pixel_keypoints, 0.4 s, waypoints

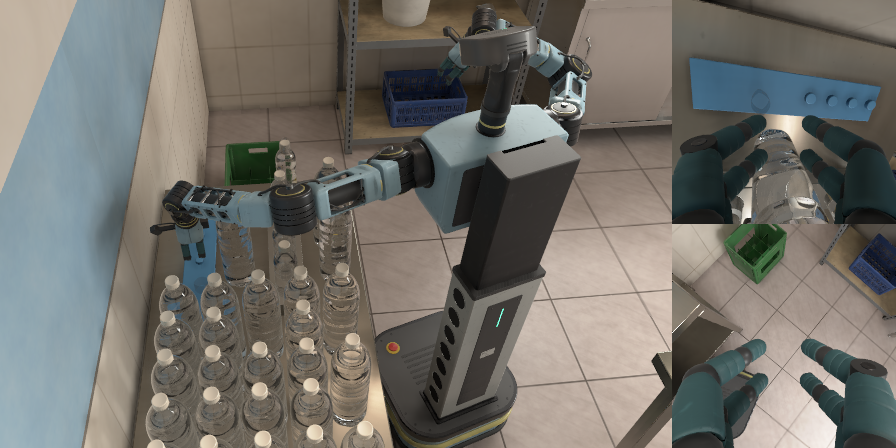R 345 -455 1835, -24 37 90, 69 -59 43, 31, tips 19 -23 131, 19 23 131, -19 23 131, -19 -24 131. L -373 62 1601, -6 54 84, -24 -82 51, 31, tips 18 24 131, 19 -24 131, -19 -24 131, -19 24 131. Base. Camera 1371, 1 -69 -72

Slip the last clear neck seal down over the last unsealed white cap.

R630238500606281499618268501t500500500i500500501m500500501r500499500 L354543533361562532366590530t500500500i500500501m500499500r500500501
